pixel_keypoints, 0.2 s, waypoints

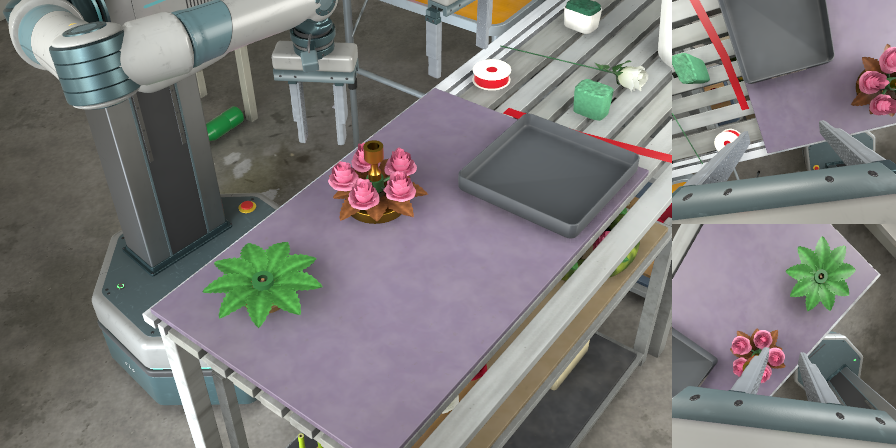R -23 -151 1474, 7 74 67, -98 -7 17, 54. L 239 -327 1697, 7 74 67, -73 50 -47, 128. Base. Camera 1086, -7 -74 -67

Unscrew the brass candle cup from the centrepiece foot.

R505268517529363513489350520 L623164500 B499500500
